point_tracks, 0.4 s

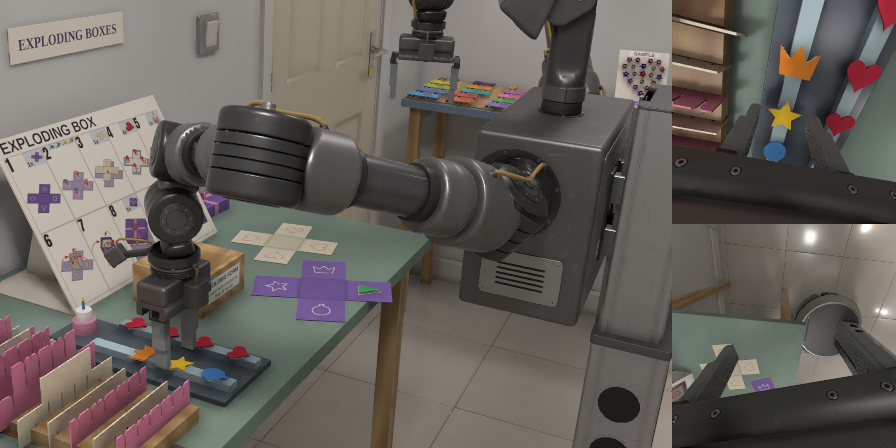R 179 -269 1779, -5 93 36, 99 9 -7, 110. L -224 175 1195, -5 93 36, 42 -31 85, 52. Base. Camera 653, 5 -93 -36
0: (426.4, 35.6, 1.736)
1: (389.9, 91.5, 1.784)
2: (452.4, 96.2, 1.774)
10: (173.6, 270.1, 1.151)
11: (189.6, 337.3, 1.226)
12: (159.7, 359.7, 1.164)
base: (0.000, 0.000, 0.000)

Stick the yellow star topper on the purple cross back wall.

0: (426.3, 35.6, 1.736)
1: (389.8, 91.5, 1.784)
2: (452.3, 96.2, 1.774)
10: (173.8, 277.7, 1.157)
11: (189.6, 344.2, 1.231)
12: (159.8, 366.8, 1.170)
